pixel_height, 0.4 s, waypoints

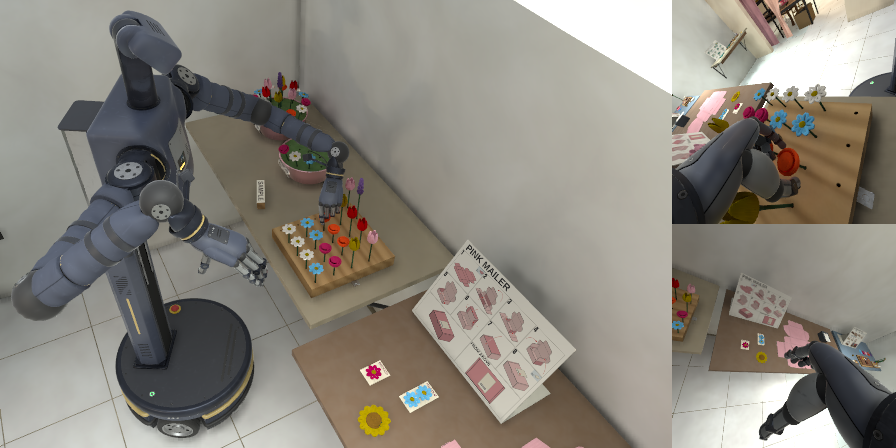R -154 824 687, 0 100 0, 100 0 0, 96, tips 15 -12 123, 21 106 124, 4 106 125, -13 107 122, -28 104 102. L 46 1247 1303, 0 100 0, 18 0 98, 31, tips 15 -15 124, 15 -78 126, 6 -44 74, -10 -40 66, -21 -39 60. Base. Camera 1321, 5 70 71, 100 -7 0

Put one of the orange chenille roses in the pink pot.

R231269496t500500500 L324214073500500500490t500494500i500509500m500500500r500500500l500500500 B500500499
